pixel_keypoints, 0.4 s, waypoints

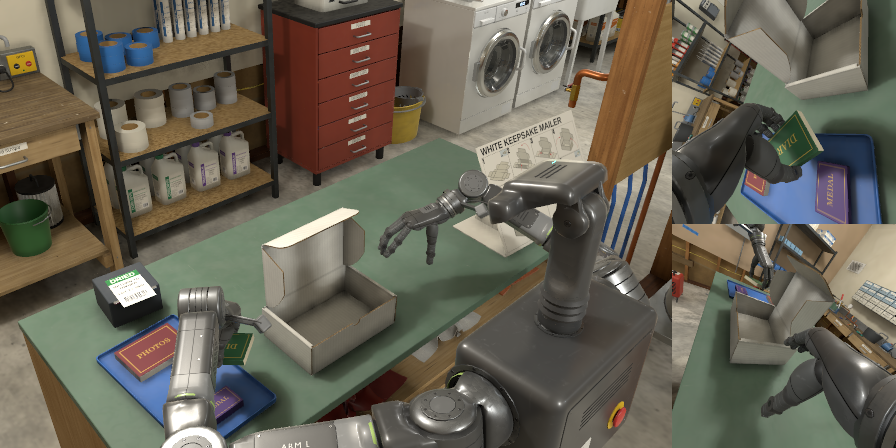R 170 75 1525, -30 90 30, -91 -19 -36, 96, tips 15 -12 123, 21 104 125, 4 106 125, -13 107 122, -28 104 103. L -219 240 1276, -14 80 58, -16 56 -81, 69, tips 16 -6 125, 21 -90 125, 4 -91 125, -12 -85 121, -28 -87 109. Base. Camera 1869, 1 -84 -54

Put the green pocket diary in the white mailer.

R588477500592552500549540500t500500500i501501499r500500500l500502500 L418605491426695495412659481t501470496i500518499m500510499r500502500l500499500 B500500500
